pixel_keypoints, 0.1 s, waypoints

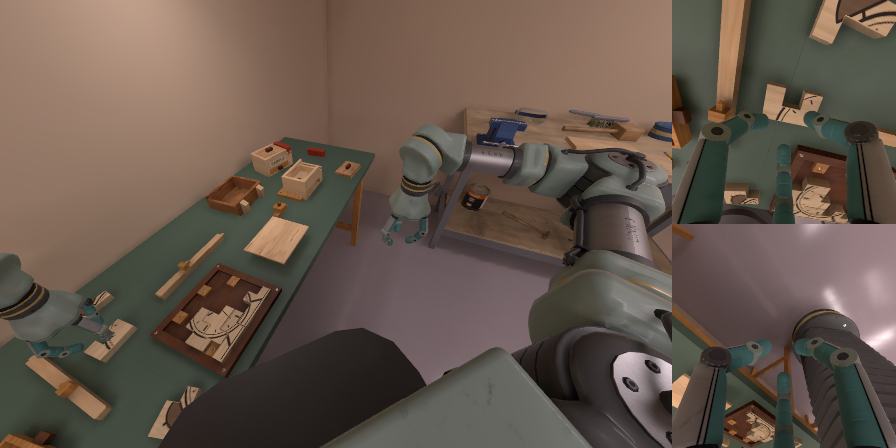R 170 30 592, 0 71 70, 2 70 -71, 39, tips 0 -25 146, 20 11 147, -30 17 147. L -547 250 503, 0 71 70, -42 -63 65, 44, tips 0 34 147, 25 -14 147, -24 -14 147. Base. Camera 606, 0 -72 -70

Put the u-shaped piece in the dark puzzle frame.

R573462501560506496565526506i499501501m500500500 L212640531261651527255694524t500500500i500500500m500500500 B500500500
